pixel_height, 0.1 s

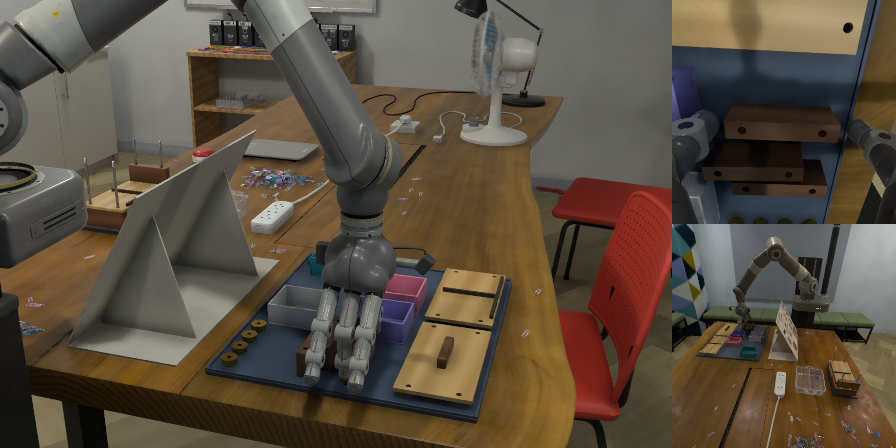R 36 558 991, 0 100 0, -31 0 -95, 116, tips 0 -71 176, 30 125 157, 0 69 178, -30 124 157. Base. Camera 609, 0 35 94, 100 0 0

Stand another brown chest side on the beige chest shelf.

R359343050500500500490t500505500i500500500m500495500r500500500 B500500500
